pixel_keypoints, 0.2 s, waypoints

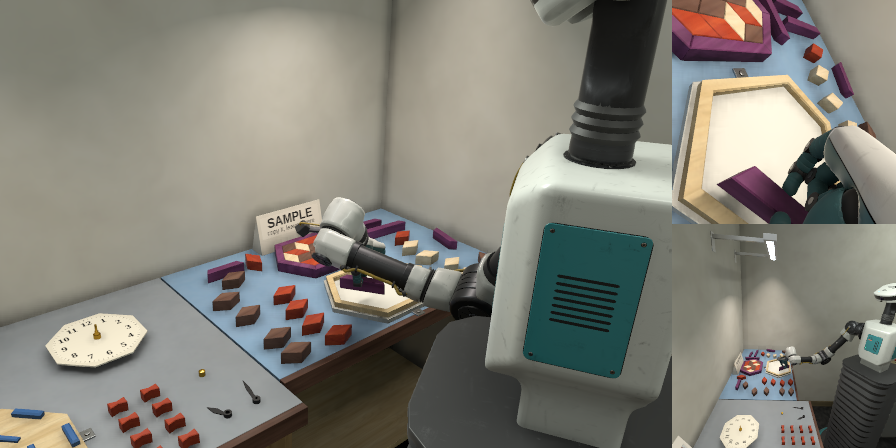R 63 133 1347, 15 93 34, 33 -37 87, 7, tips 18 31 107, 18 62 108, 6 45 63, -10 43 56, -22 41 51. Base. Camera 730, 2 -92 -39

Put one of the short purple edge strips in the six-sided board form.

R519513502525589504528583499t501505497i501493497m500500500r500499500l501500501 B500502498
